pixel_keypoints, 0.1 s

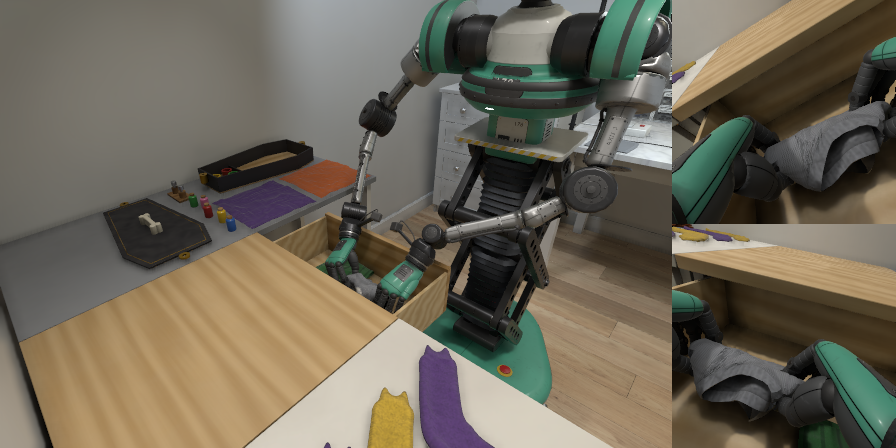R 43 176 1061, 29 95 5, -72 26 -64, 4, tips 16 36 124, 22 54 126, 4 54 125, -12 51 121, -28 50 109. L 122 212 987, -18 83 53, 71 -26 65, 3, tips 16 -39 123, 20 -58 126, 4 -57 125, -12 -51 121, -27 -53 109. Base. Camera 1330, -5 -87 -50

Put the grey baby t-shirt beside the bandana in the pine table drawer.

R502536504519594505515598510t501521492i498489495m500494497r501500500l500500500 L559573504550622505545626511t501484494i500512496m500505498r500500500l500500500 B500500500
